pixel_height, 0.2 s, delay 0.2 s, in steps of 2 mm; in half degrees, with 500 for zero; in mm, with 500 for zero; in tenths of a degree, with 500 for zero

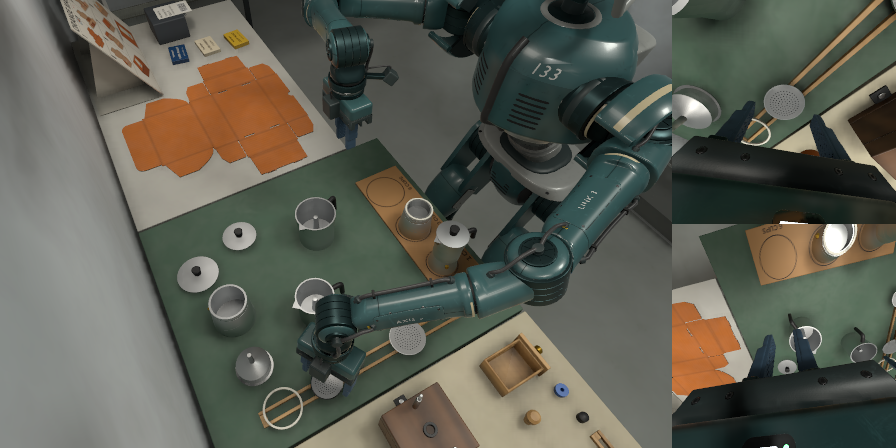R 21 650 677, 0 100 0, 49 0 -87, 26. L -16 843 246, -8 99 -12, 86 0 -52, 78. Base. Camera 1674, 0 82 58, 100 0 0

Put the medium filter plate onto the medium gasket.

R345137512 L326376410500500500500 B500500500
